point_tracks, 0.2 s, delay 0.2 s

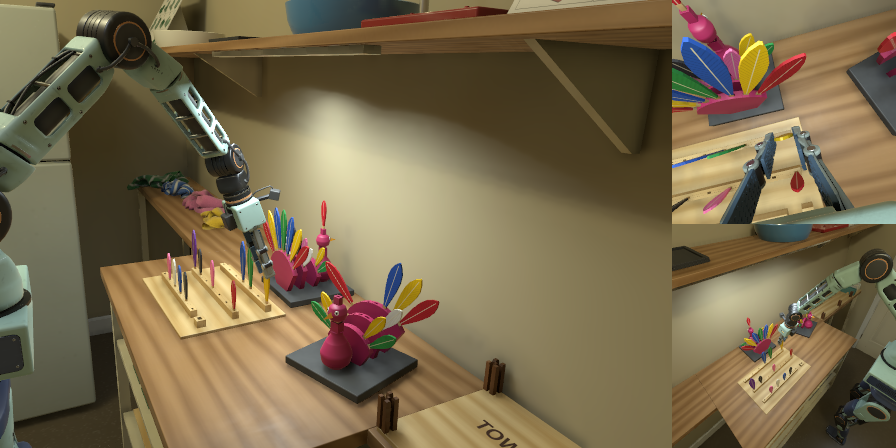R -174 103 1297, 25 87 43, 52 25 -82, 30. Base. Camera 1436, 3 -96 -27
0: (247.2, 222.7, 1.246)
1: (259.1, 262.4, 1.318)
2: (267.5, 269.0, 1.277)
base: (0.000, 0.000, 0.000)

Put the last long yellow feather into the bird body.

0: (247.2, 218.6, 1.244)
1: (261.6, 260.6, 1.303)
2: (264.9, 263.2, 1.287)
